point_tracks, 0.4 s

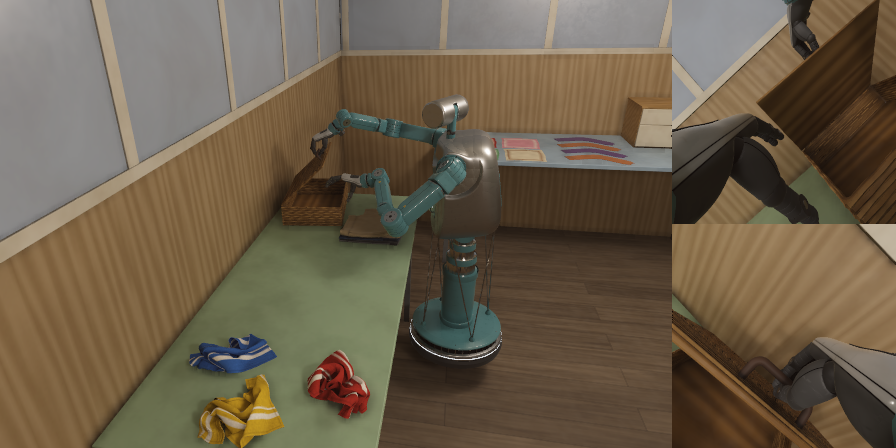R -88 -345 2464, -12 89 44, -99 -15 3, 0, tips 14 45 122, 20 53 124, 4 52 123. L 12 -148 2297, -55 65 52, 78 62 5, 96, tips 15 12 123, 21 -106 124, 4 -106 126. Base. Camera 1040, -3 -90 -43
0: (319.9, 130.3, 2.412)
1: (319.3, 154.0, 2.464)
2: (315.3, 153.5, 2.465)
3: (0.014, 0.045, 0.122)
4: (0.020, 0.053, 0.124)
5: (0.004, 0.052, 0.123)
10: (352.3, 172.9, 2.235)
11: (347.3, 198.9, 2.300)
12: (327.8, 183.2, 2.295)
13: (0.015, 0.012, 0.123)
14: (0.021, -0.106, 0.124)
15: (0.004, -0.106, 0.126)
base: (0.000, 0.000, 0.000)

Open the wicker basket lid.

0: (319.8, 130.2, 2.412)
1: (319.2, 154.0, 2.464)
2: (315.2, 153.4, 2.465)
3: (0.017, 0.057, 0.117)
4: (0.020, 0.042, 0.120)
5: (0.005, 0.051, 0.122)
10: (355.6, 177.0, 2.271)
11: (343.7, 199.4, 2.341)
12: (329.0, 179.8, 2.323)
13: (0.015, 0.012, 0.124)
14: (0.021, -0.106, 0.125)
15: (0.004, -0.106, 0.125)
